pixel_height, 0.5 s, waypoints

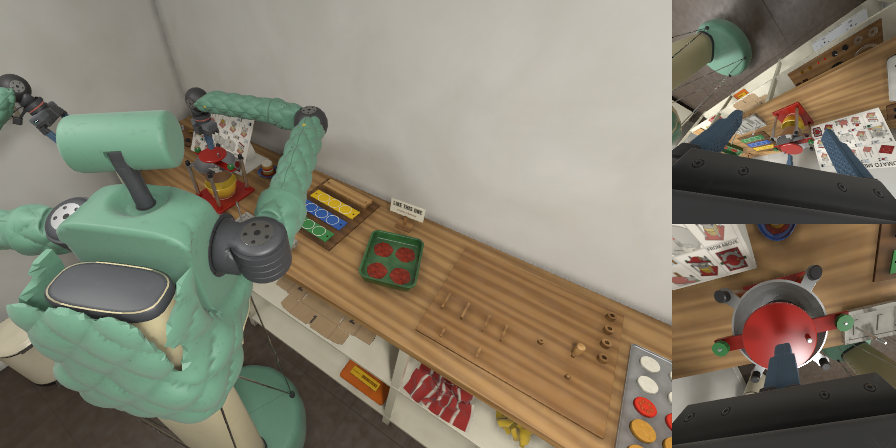R -544 822 1319, 0 100 -1, 81 -1 -59, 0. L -974 676 1156, 42 90 5, -12 0 99, 110. Base. Camera 1098, -1 70 71, 100 1 0

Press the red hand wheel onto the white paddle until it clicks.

R211151245500500500500 L072136423500500500500
